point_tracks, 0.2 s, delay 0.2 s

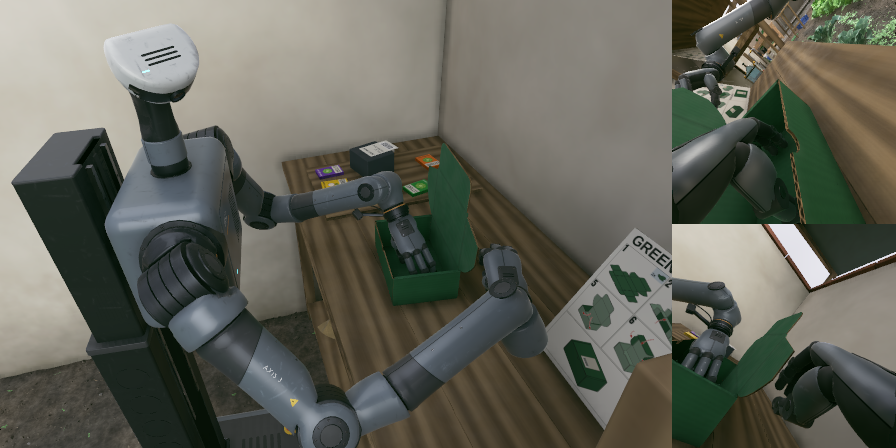R 318 93 969, 12 11 99, 3 -99 10, 9, tips 17 35 123, 25 60 124, 6 60 124, -14 61 121. L 190 114 1166, 26 78 57, -33 -48 81, 78, tips 17 1 124, 28 -94 125, 6 -94 124, -17 -94 121. Base. Camera 1613, -6 -82 -57
0: (499.0, 266.4, 0.850)
1: (486.0, 274.0, 0.967)
2: (485.9, 260.3, 0.970)
3: (0.017, 0.035, 0.123)
4: (0.025, 0.060, 0.124)
5: (0.006, 0.060, 0.124)
6: (-0.014, 0.061, 0.121)
10: (401.4, 231.8, 1.098)
11: (401.4, 257.6, 1.206)
12: (419.2, 279.4, 1.127)
13: (0.017, 0.001, 0.124)
14: (0.028, -0.094, 0.125)
15: (0.006, -0.094, 0.124)
16: (-0.017, -0.094, 0.121)
base: (0.000, 0.000, 0.000)

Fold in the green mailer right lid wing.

0: (497.7, 262.1, 0.859)
1: (484.8, 270.7, 0.976)
2: (484.5, 256.5, 0.980)
3: (0.017, 0.033, 0.124)
5: (0.006, 0.060, 0.125)
6: (-0.014, 0.060, 0.121)
10: (401.2, 232.8, 1.102)
11: (401.3, 259.1, 1.208)
12: (418.9, 280.3, 1.129)
13: (0.019, -0.001, 0.124)
14: (0.027, -0.094, 0.125)
16: (-0.017, -0.095, 0.121)
base: (0.000, 0.000, 0.001)
